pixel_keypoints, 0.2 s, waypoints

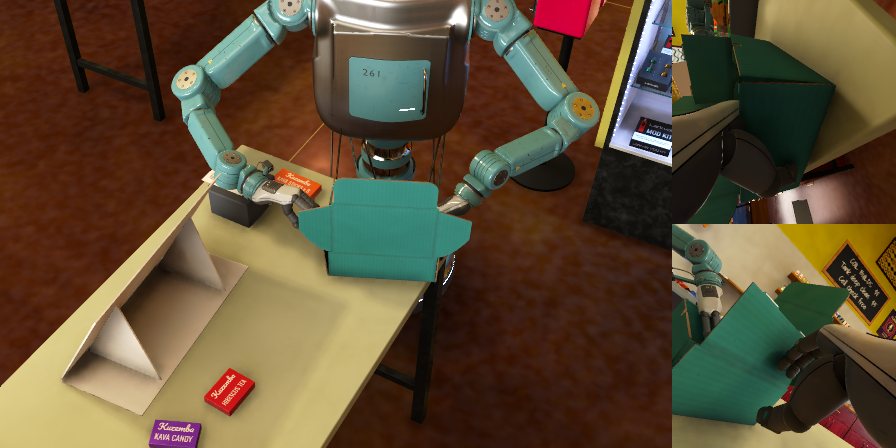R -54 4 1827, 59 77 25, 56 -16 -82, 50, tips 15 14 124, 21 79 125, 4 79 125. L 221 69 1850, -5 100 9, 100 6 -6, 7, tips 13 -38 121, 21 -59 124, 3 -62 125. Base. Camera 1385, -1 -71 -71

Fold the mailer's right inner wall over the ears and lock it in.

R449443496473509497491502502t500500500i500500500m500499500 L602467502603548501594547501t501497499i500503499m500501500 B500500500
